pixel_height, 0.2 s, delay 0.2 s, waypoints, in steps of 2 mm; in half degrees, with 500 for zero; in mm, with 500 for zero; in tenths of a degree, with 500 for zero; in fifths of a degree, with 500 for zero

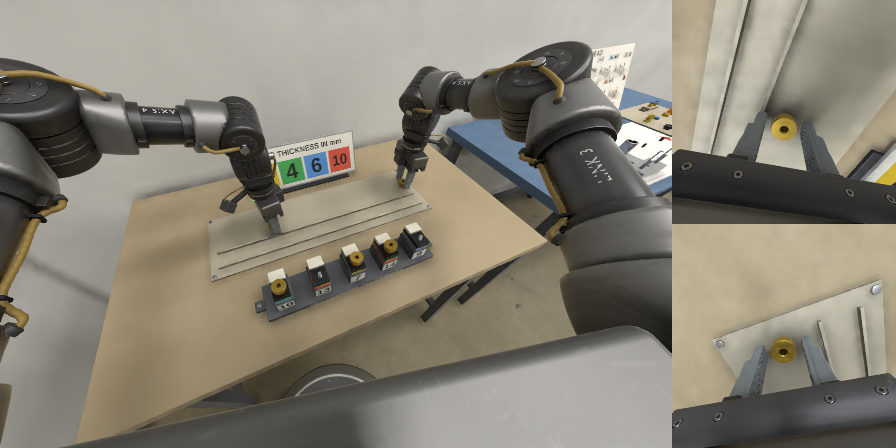R 222 481 583, 0 100 0, 27 0 -96, 42. L -176 482 399, 0 100 1, -53 -1 85, 42. Base. Head -10 50. Camera 1362, 0 77 64, 100 0 0

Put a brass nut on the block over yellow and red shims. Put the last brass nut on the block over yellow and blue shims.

R402180440500501500458 L272223440500500500458 B500500501 E499500
